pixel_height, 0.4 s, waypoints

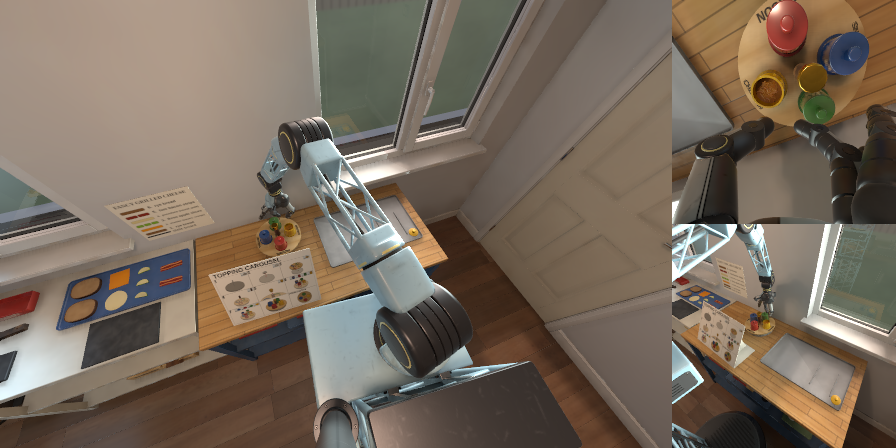R -284 1007 741, 2 100 -1, -99 2 13, 25, tips 0 -25 176, 30 110 168, 0 24 178, -30 116 165. Base. Camera 1168, 0 83 56, 100 0 0

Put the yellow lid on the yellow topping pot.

R310216147499512501502t500499500i500514489m500501500r500509492
